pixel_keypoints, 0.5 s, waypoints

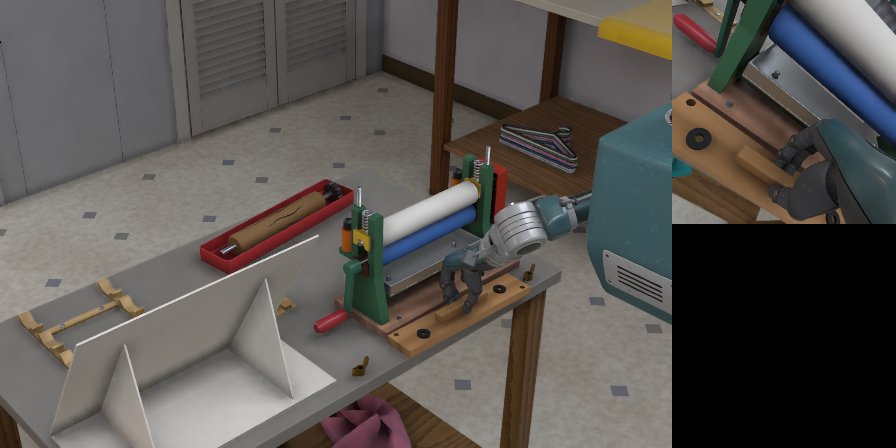R 223 141 1879, 1 86 51, -66 -38 65, 12, tips 15 33 124, 23 60 125, 6 60 125, -9 41 56, -22 41 51. Base. Camera 1116, -1 -86 -51

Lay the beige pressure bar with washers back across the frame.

R628523497628613499620606495t504531486i498485494m499485492r500500500l501497503 B500500500
